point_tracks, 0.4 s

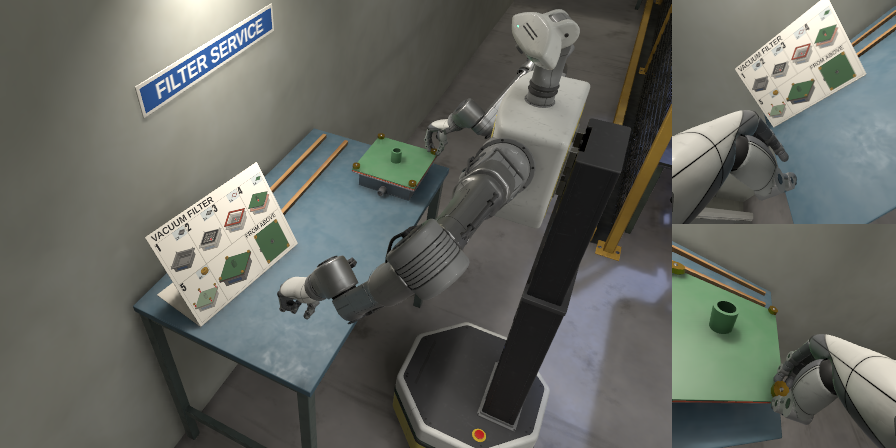R 364 -274 1994, -1 74 68, -57 -56 60, 18, tips 16 33 134, 27 67 136, 7 68 135, -11 46 60. L -89 218 1351, 0 73 68, 88 32 -35, 9, tips 16 -33 134, 16 -69 135, 7 -47 80, -11 -44 71. Base. Camera 1250, 0 -74 -68
0: (438.2, 120.6, 1.913)
1: (437.3, 151.2, 1.983)
2: (430.1, 146.3, 2.006)
3: (0.016, 0.033, 0.134)
4: (0.027, 0.067, 0.136)
5: (0.007, 0.068, 0.135)
6: (-0.011, 0.046, 0.060)
10: (297.0, 278.3, 1.270)
11: (304.4, 312.4, 1.346)
12: (294.3, 308.0, 1.356)
13: (0.016, -0.033, 0.134)
14: (0.016, -0.069, 0.135)
15: (0.007, -0.047, 0.080)
16: (-0.011, -0.044, 0.071)
base: (0.000, 0.000, 0.000)

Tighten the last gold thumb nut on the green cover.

0: (438.0, 120.5, 1.913)
1: (434.8, 150.4, 1.986)
2: (432.4, 146.8, 2.003)
3: (0.018, 0.062, 0.123)
4: (0.023, 0.050, 0.130)
5: (0.006, 0.057, 0.130)
10: (296.9, 278.3, 1.270)
11: (304.4, 312.4, 1.346)
12: (294.4, 308.0, 1.357)
13: (0.015, -0.033, 0.134)
15: (0.007, -0.048, 0.080)
